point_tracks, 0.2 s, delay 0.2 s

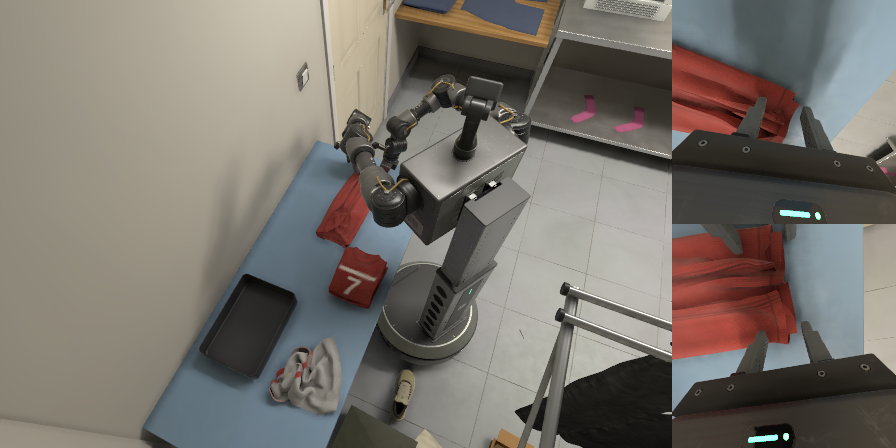R 213 -233 1931, -20 49 85, 40 -75 53, 47. L 109 -269 1960, 18 62 76, 41 -75 52, 49. Base. Camera 1573, -6 -52 -85
0: (388.7, 157.0, 1.829)
1: (378.2, 178.1, 1.913)
2: (383.1, 168.1, 1.949)
10: (354.3, 146.8, 1.869)
11: (360.8, 161.3, 1.977)
12: (355.2, 171.2, 1.942)
base: (0.000, 0.000, 0.000)

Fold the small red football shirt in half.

0: (388.5, 158.0, 1.837)
1: (377.8, 178.9, 1.921)
2: (382.7, 168.9, 1.957)
10: (354.6, 148.1, 1.876)
11: (361.0, 162.5, 1.985)
12: (355.5, 172.3, 1.950)
base: (0.000, 0.000, 0.001)
